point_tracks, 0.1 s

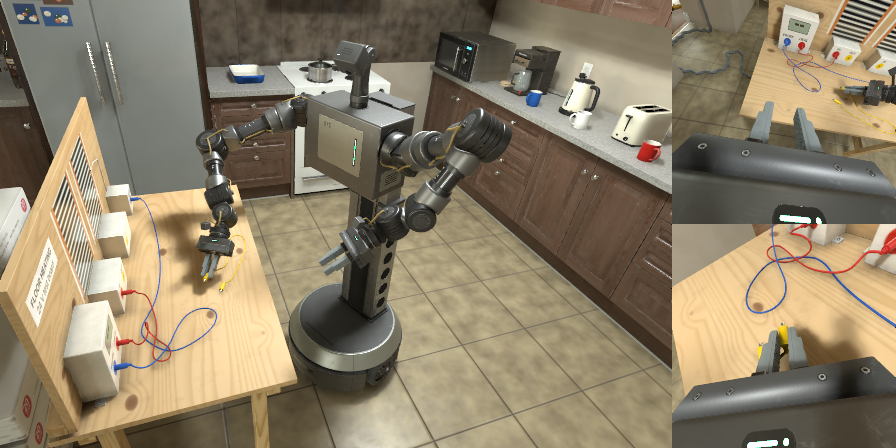R -417 161 1368, -18 91 -38, -98 -14 11, 13. L -26 110 1110, -84 54 4, -32 -54 78, 30. Base. Camera 976, 6 -83 -56
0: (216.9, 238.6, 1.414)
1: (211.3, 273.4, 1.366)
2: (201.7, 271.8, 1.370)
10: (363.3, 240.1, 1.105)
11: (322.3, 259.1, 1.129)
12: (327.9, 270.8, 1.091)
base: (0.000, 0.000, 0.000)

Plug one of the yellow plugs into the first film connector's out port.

0: (212.8, 231.8, 1.393)
1: (200.0, 265.9, 1.347)
2: (194.6, 264.3, 1.352)
10: (363.4, 240.1, 1.105)
11: (322.3, 259.1, 1.129)
12: (328.0, 270.8, 1.091)
